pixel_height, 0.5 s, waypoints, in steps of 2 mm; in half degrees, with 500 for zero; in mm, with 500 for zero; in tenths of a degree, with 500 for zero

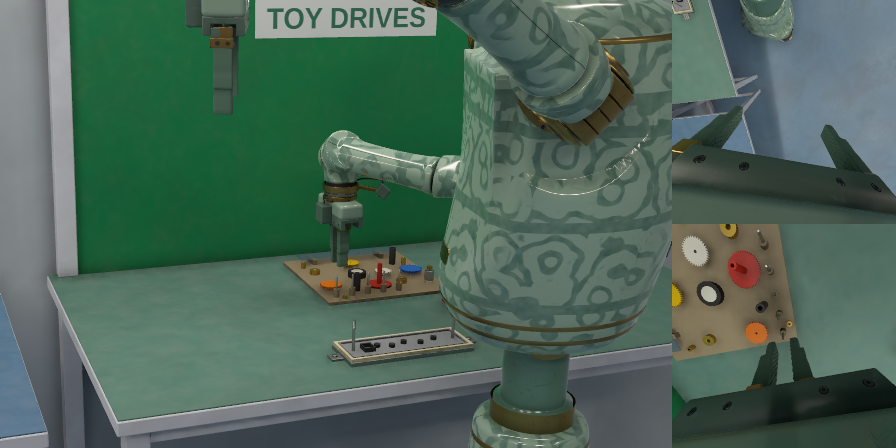R 26 662 2086, 1 100 1, 41 0 -91, 18. L -120 213 1284, 0 100 0, 4 0 -100, 110. Base. Camera 1550, 1 27 96, 100 -3 0

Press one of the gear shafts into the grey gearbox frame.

R336263438500500500500 L226093669 B500500500
